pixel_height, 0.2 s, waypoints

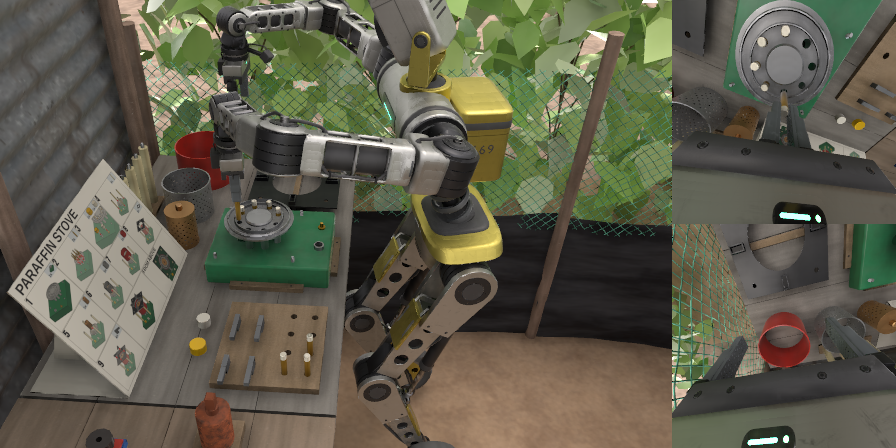R -244 711 1458, 0 100 0, -7 0 -100, 110. L -218 774 1129, 0 100 0, 12 0 -99, 10. Base. Camera 947, 0 60 80, 100 0 0

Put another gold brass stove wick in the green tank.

R239101236 L236199156500500499497
